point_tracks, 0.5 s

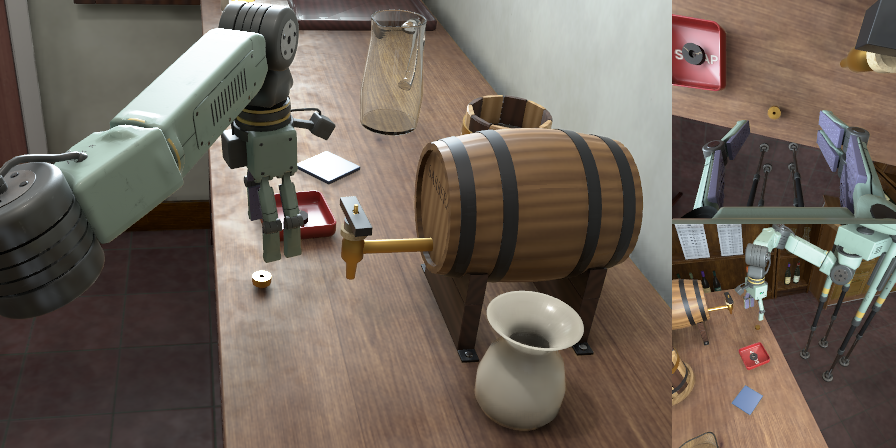R -83 6 1013, 0 84 54, 39 49 -77, 85. Camera 637, 6 -85 -52
0: (263.2, 140.1, 0.948)
1: (254.1, 207.2, 1.053)
2: (282.2, 249.6, 0.972)

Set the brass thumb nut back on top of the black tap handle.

0: (262.3, 170.8, 0.988)
1: (252.3, 240.6, 1.075)
2: (270.9, 267.3, 1.026)
